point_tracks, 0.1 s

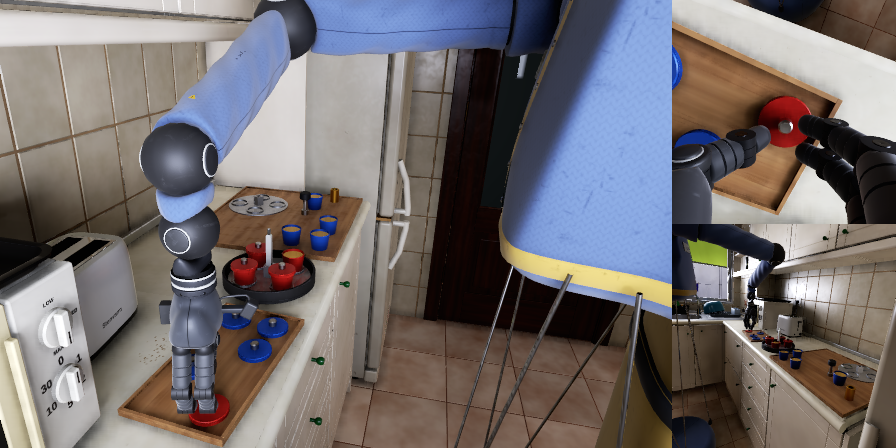R -201 251 720, -4 93 38, 6 38 -92, 25, tips 0 -25 177, 15 23 178, -15 23 178. Base. Camera 1462, 4 -93 -38
0: (196.8, 321.6, 0.675)
1: (205.5, 378.4, 0.741)
2: (199.5, 399.2, 0.699)
3: (0.000, -0.025, 0.177)
4: (0.015, 0.023, 0.178)
5: (-0.015, 0.023, 0.178)
base: (0.000, 0.000, 0.000)

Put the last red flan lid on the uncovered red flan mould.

0: (197.5, 328.3, 0.679)
1: (205.9, 384.2, 0.745)
2: (199.9, 405.3, 0.703)
